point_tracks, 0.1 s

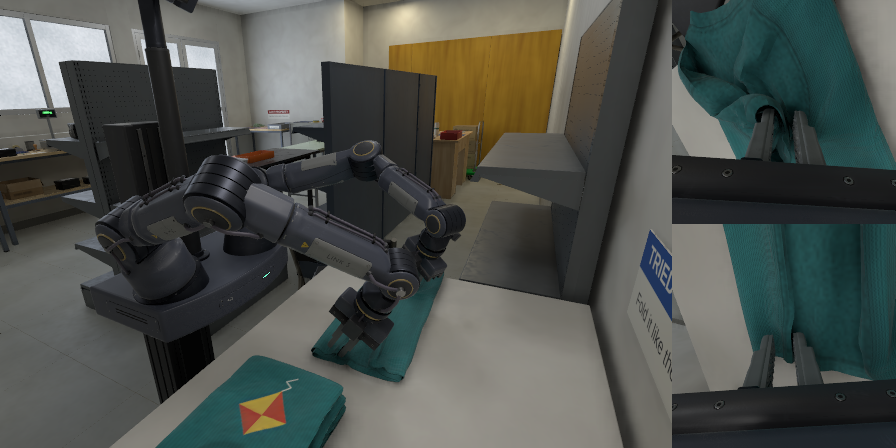R 6 248 733, -45 73 52, 77 61 -20, 18. L 198 150 960, -21 70 68, 46 68 -56, 18. Base. Camera 1302, -3 -94 -33
0: (366.9, 308.9, 0.670)
1: (330.8, 338.4, 0.736)
2: (345.1, 351.0, 0.729)
10: (426.4, 249.9, 0.878)
11: (413.4, 284.8, 0.949)
12: (405.1, 273.8, 0.970)
base: (0.000, 0.000, 0.000)

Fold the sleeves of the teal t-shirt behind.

0: (366.8, 308.6, 0.670)
1: (330.7, 338.2, 0.736)
2: (345.0, 350.8, 0.729)
10: (426.7, 249.6, 0.878)
11: (413.6, 284.6, 0.949)
12: (405.4, 273.6, 0.970)
